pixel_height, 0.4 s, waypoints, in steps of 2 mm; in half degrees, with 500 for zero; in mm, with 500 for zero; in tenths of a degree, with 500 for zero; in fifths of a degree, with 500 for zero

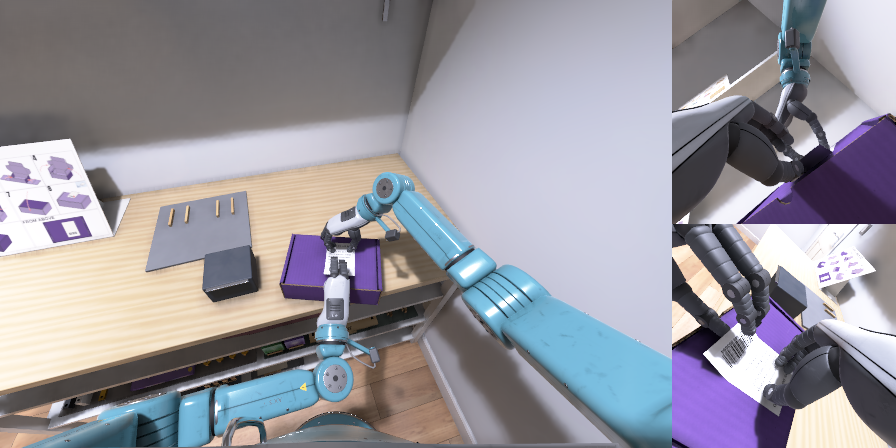R 15 532 398, -1 100 0, -100 -1 8, 29, tips 17 25 125, 22 69 126, 4 69 125. L 7 514 314, 0 47 88, 0 88 -47, 25, tips 15 -25 124, 21 -66 126, 5 -65 125. Base. Head 0 48. Camera 1426, 0 74 67, 100 0 0

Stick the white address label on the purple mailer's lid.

R342249441499500499504t493497500i500500500m500503502 L337275457500500500497t500497500i500500500m500500500 B500500500
